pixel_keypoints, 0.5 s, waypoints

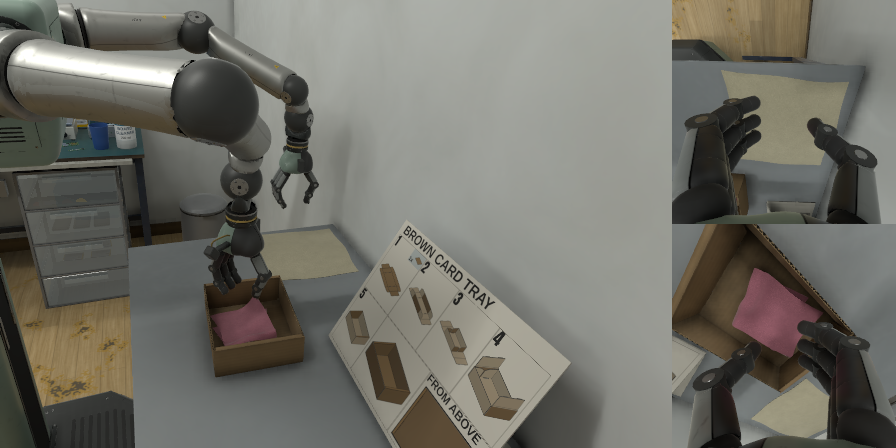R -196 126 963, -9 89 45, -91 -26 33, 42, tips 0 -36 146, 23 24 147, 0 23 147, -23 24 147. L -119 -71 1327, -9 89 45, 94 -7 33, 54, tips 0 37 145, 23 -35 146, 0 -35 147, -23 -35 146. Base. Camera 670, 8 -89 -45

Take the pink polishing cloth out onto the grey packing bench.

R402510518415587528391584505t500512499i500496499m500497499r500497499 L460401500471460501444462499t500500500i500500500m500500500r500500500 B500500500
